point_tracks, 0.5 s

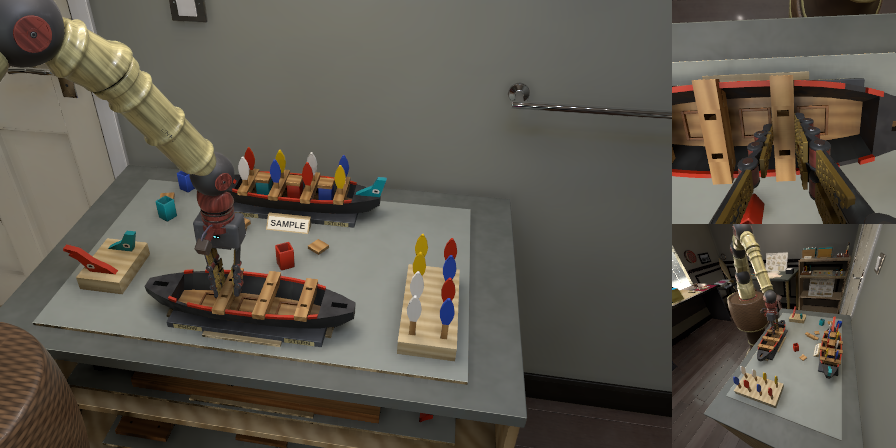R -230 132 1294, 0 81 58, -98 -10 15, 25. Base. Camera 966, -1 -81 -59
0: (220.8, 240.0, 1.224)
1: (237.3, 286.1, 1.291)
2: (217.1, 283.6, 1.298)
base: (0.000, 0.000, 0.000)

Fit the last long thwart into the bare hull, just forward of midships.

0: (220.5, 240.0, 1.224)
1: (240.5, 286.2, 1.290)
2: (213.5, 282.9, 1.299)
